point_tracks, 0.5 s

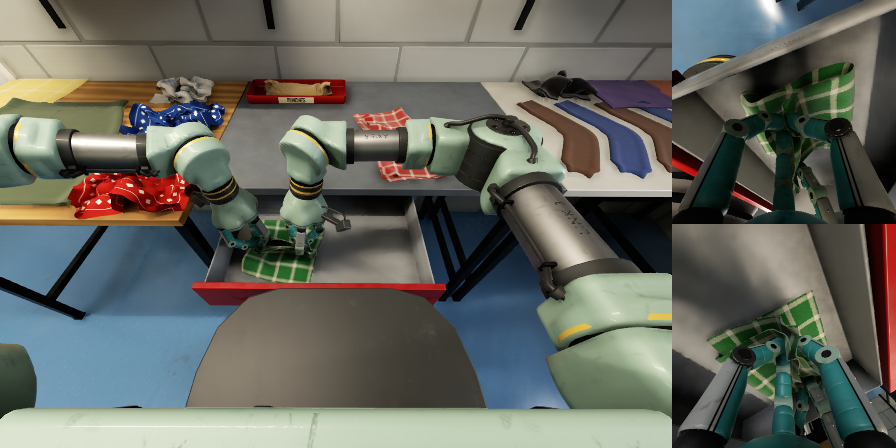R -77 47 565, -14 73 67, -88 23 -43, 0, tips 0 -5 147, 9 7 149, -6 2 149. L -185 39 577, 15 63 76, -16 -74 65, 3, tips 0 12 144, 7 -3 143, -8 -5 143. Base. Head 0 52. Camera 1203, 0 -62 -79
0: (304.0, 202.0, 0.484)
1: (305.0, 242.5, 0.569)
2: (296.7, 244.8, 0.560)
3: (0.000, -0.005, 0.147)
4: (0.009, 0.007, 0.149)
5: (-0.006, 0.002, 0.149)
10: (230.5, 203.9, 0.486)
11: (254.9, 236.0, 0.584)
12: (254.4, 243.9, 0.569)
13: (0.000, 0.012, 0.144)
14: (0.007, -0.003, 0.143)
15: (-0.008, -0.005, 0.143)
base: (0.000, 0.000, 0.000)
head: (0.002, 0.900)

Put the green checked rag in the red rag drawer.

0: (303.2, 208.9, 0.487)
1: (313.8, 246.4, 0.580)
2: (285.9, 254.4, 0.551)
3: (0.000, 0.025, 0.126)
4: (-0.030, -0.018, 0.112)
5: (0.031, -0.018, 0.112)
10: (230.4, 209.9, 0.487)
11: (254.4, 238.5, 0.590)
12: (253.5, 252.6, 0.564)
13: (0.000, -0.011, 0.130)
14: (-0.020, 0.011, 0.121)
15: (0.019, 0.011, 0.120)
